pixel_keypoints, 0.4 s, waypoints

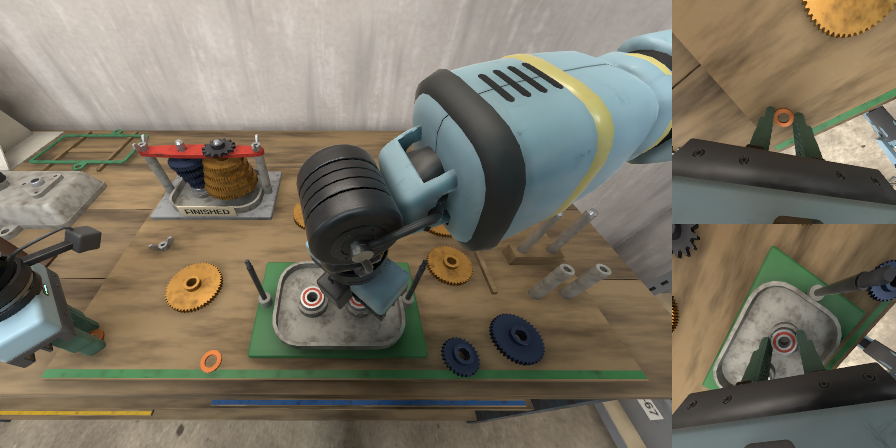R 35 103 367, 13 56 82, 71 52 -47, 34. L -346 157 356, 0 66 75, 70 53 -47, 26. Base. Head 0 49. Camera 396, 0 -66 -75

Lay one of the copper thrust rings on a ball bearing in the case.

R517546497506580506541626489 L120548280220643354217624325 B500500500
